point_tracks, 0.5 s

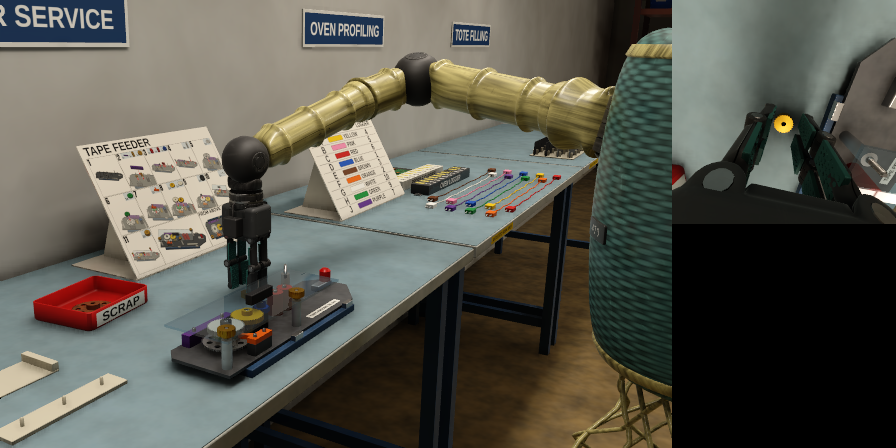R -169 105 1348, -2 97 26, 84 15 -52, 32. Base. Camera 488, 2 -97 -25
0: (245.5, 217.1, 1.317)
1: (236.1, 275.1, 1.361)
2: (257.3, 280.3, 1.334)
base: (0.000, 0.000, 0.000)

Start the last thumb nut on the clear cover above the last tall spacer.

0: (245.5, 226.4, 1.322)
1: (236.2, 283.9, 1.367)
2: (257.3, 289.3, 1.339)
